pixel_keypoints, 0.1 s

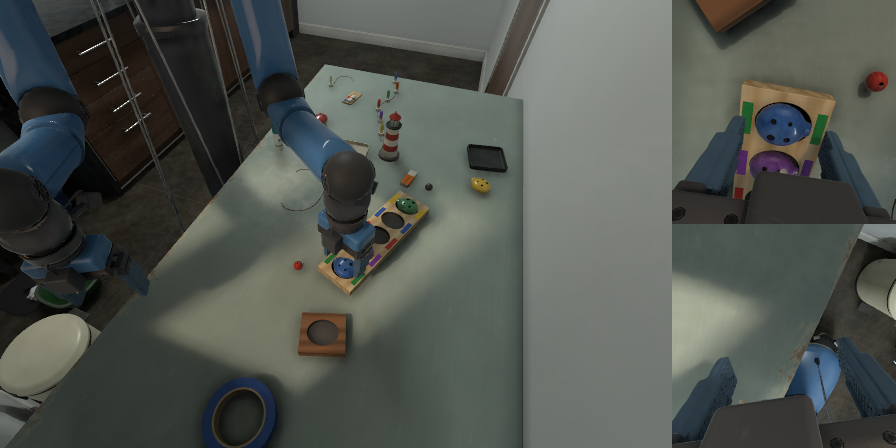R -383 113 540, 0 62 78, -99 13 -11, 94. L 17 70 640, 0 62 78, -74 -53 42, 69. Base. Camera 598, 0 -62 -78

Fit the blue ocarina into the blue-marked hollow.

R228539500 L509501519491538515524575517 B500500500
